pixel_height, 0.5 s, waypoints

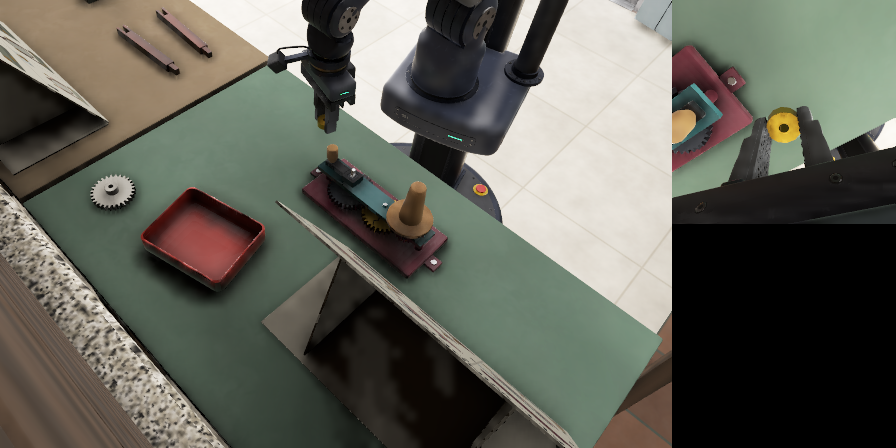R 21 685 720, 0 100 0, -48 0 88, 27. Base. Camera 761, 5 81 58, 100 -6 0

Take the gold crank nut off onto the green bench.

R322139017500513500473 B500500500
